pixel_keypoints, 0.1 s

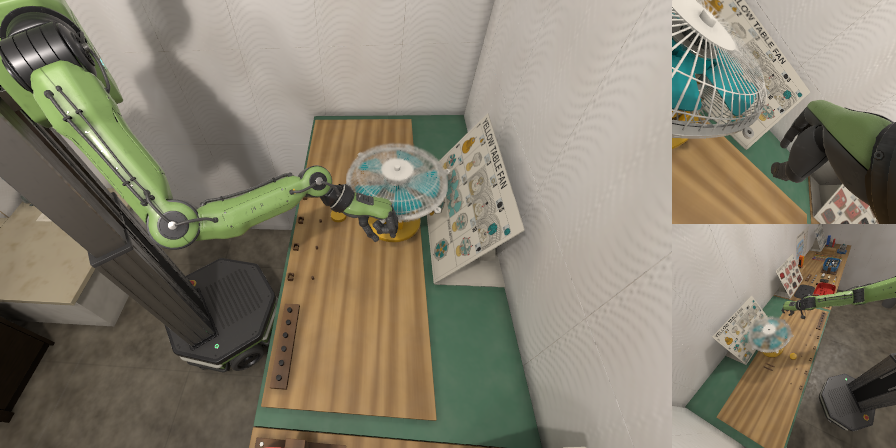R 117 26 832, 34 77 55, 94 -23 -25, 15, tips 15 25 124, 15 66 125, 6 43 74, -10 40 66. Base. Camera 887, -7 -61 -79

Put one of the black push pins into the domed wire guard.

R521491502533549499544544503t500504499i500499500m500500501r501500500 B500500500
